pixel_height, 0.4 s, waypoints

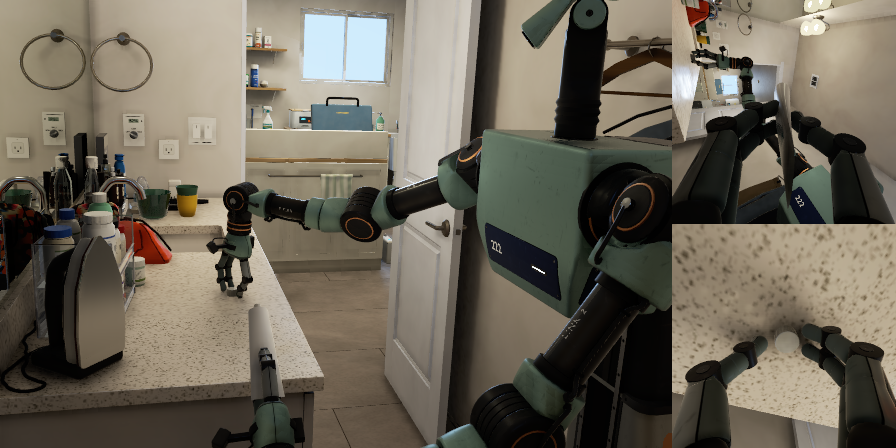R -235 532 1574, -9 99 6, -68 -10 73, 35, tips 0 -26 145, 12 26 146, -12 26 146. L -91 426 921, -20 -50 84, 6 -87 -50, 6, tips 0 12 145, 12 -10 147, -12 -10 146. Camera 551, 1 22 98, 100 -4 0

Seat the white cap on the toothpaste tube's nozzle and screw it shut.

R233287018500500500491t500504501i500495501m500495501 L264362124500500500494t500469480i500528484m500526486
